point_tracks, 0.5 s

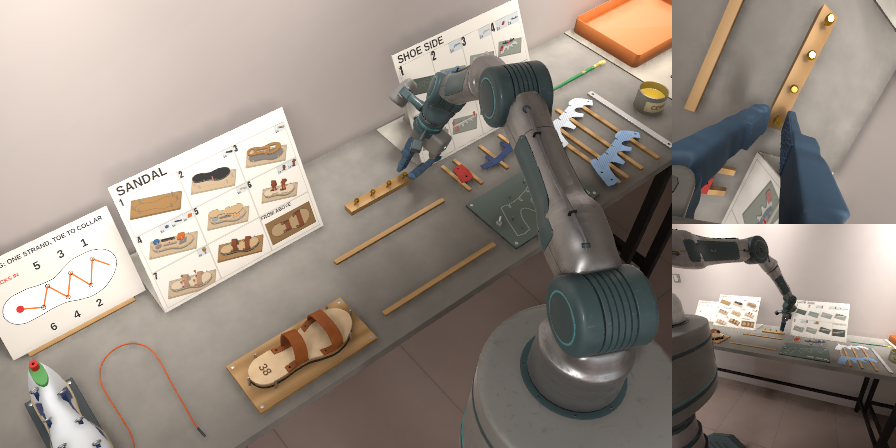R 168 -139 1858, -32 61 72, -72 -66 24, 19. Base. Camera 1354, 0 -66 -75
0: (423.4, 131.9, 1.771)
1: (409.7, 171.3, 1.854)
2: (397.9, 161.2, 1.863)
base: (0.000, 0.000, 0.000)

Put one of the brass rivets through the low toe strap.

0: (418.7, 139.9, 1.791)
1: (405.8, 179.0, 1.872)
2: (394.1, 169.0, 1.882)
